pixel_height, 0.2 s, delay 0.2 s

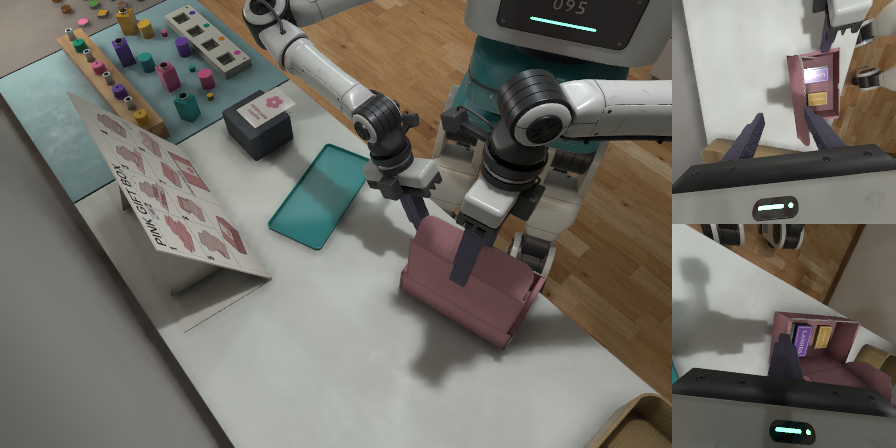R 128 834 526, 35 90 -26, 73 -44 -52, 0. L 163 645 363, -8 99 -10, 59 13 80, 74. Base. Camera 910, -4 84 55, 100 5 0

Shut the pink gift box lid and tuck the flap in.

R423232066501500502501 L478251241506500496500 B500500500
